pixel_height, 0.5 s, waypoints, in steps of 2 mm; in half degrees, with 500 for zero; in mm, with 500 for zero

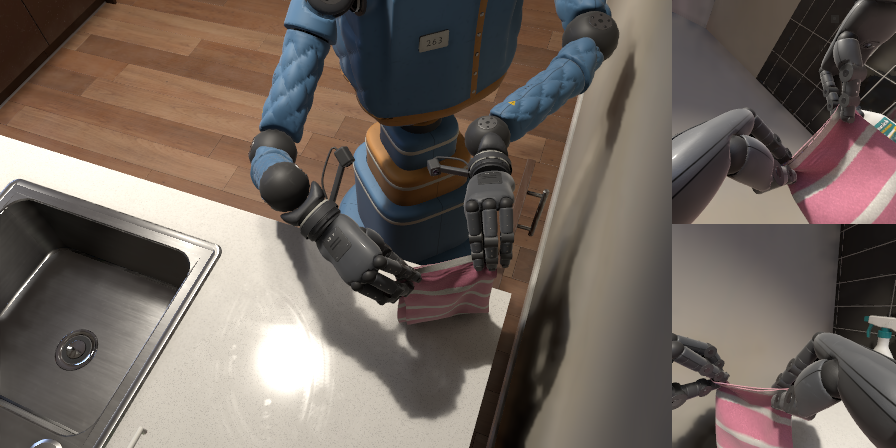R 45 711 388, 73 68 -11, 19 -36 -91, 0, tips 16 34 125, 24 48 124, 6 49 125, -13 48 120. L 153 712 412, 0 53 -85, 17 84 52, 0, tips 16 -36 125, 24 -50 125, 6 -51 125, -13 -48 121. Camera 1817, -7 82 56, 100 8 0

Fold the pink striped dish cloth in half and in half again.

R414306537510499502500t502516495i499494498m500496498r500499500 L487288537508512498500t502484495i499509497m500503498r500500500
